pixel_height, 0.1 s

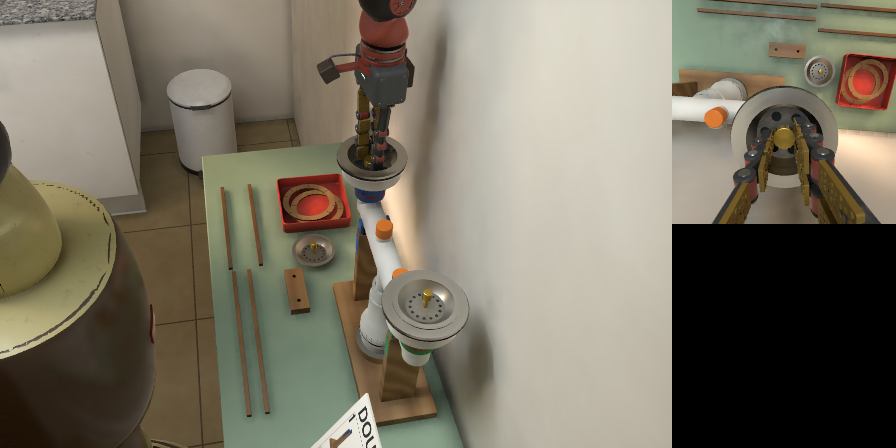R 77 684 837, 0 100 0, -30 0 95, 22. Camera 1011, 2 71 70, 100 -2 0

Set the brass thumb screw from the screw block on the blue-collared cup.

R372153326500558500490
